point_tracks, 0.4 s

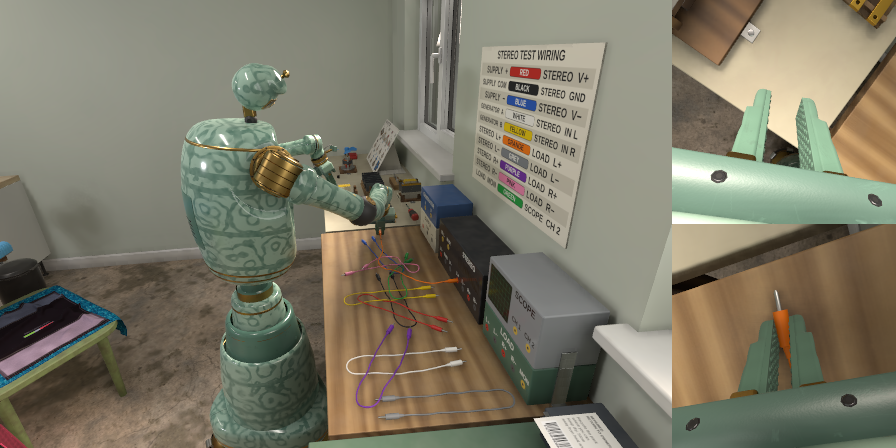R 182 31 1608, 7 67 74, 100 -5 -5, 11. L -12 -172 1702, 41 73 54, 44 35 -82, 23. Base. Camera 707, -7 -91 -41
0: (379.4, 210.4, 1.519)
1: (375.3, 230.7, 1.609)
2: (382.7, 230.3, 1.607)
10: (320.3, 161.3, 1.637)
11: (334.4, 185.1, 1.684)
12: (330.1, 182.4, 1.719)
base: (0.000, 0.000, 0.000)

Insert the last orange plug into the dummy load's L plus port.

0: (379.4, 209.1, 1.517)
1: (376.6, 229.4, 1.606)
2: (381.5, 229.1, 1.605)
10: (320.4, 161.3, 1.637)
11: (334.4, 185.1, 1.684)
12: (330.2, 182.5, 1.719)
